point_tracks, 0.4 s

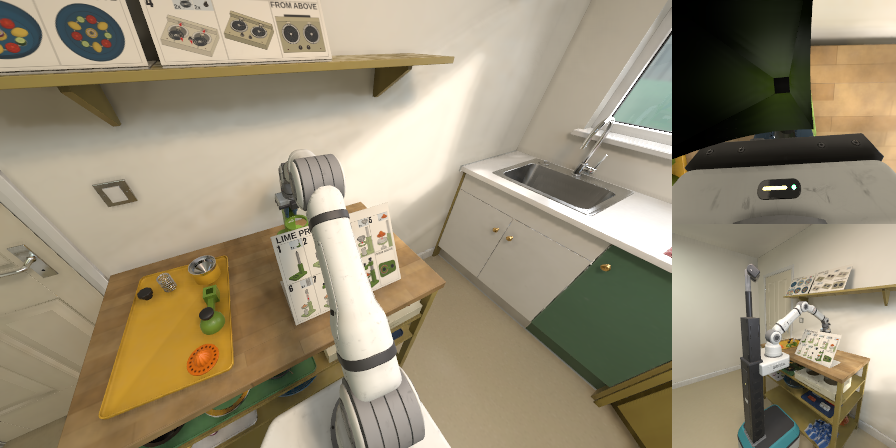R -189 -44 967, -15 58 80, 86 -33 40, 23. Base. Camera 726, 0 -78 -63
0: (289.7, 192.8, 0.871)
1: (285.0, 214.0, 0.958)
2: (294.7, 210.8, 0.976)
base: (0.000, 0.000, 0.000)

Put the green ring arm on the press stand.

0: (289.7, 192.9, 0.871)
1: (283.5, 214.5, 0.956)
2: (296.1, 210.4, 0.979)
